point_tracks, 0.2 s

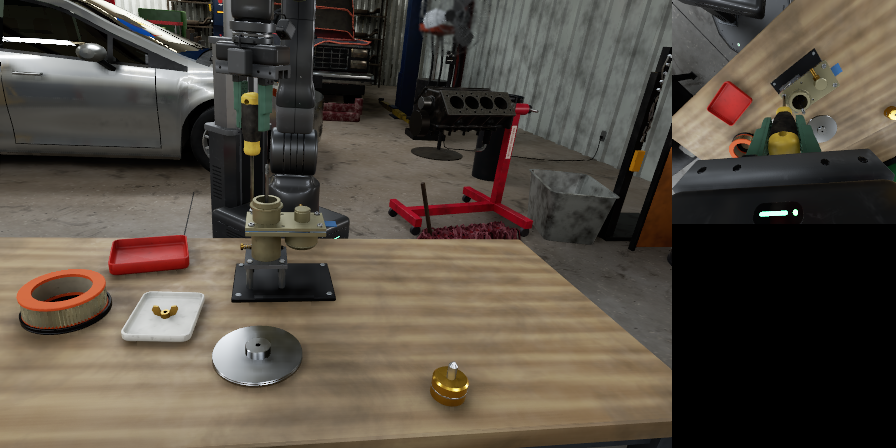R -137 -169 762, -7 92 39, 91 22 -36, 32. Base. Camera 439, 7 -92 -39
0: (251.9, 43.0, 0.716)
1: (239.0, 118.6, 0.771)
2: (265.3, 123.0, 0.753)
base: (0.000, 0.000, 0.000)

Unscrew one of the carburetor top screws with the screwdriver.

0: (251.9, 40.9, 0.715)
1: (239.9, 117.5, 0.765)
2: (263.7, 120.3, 0.757)
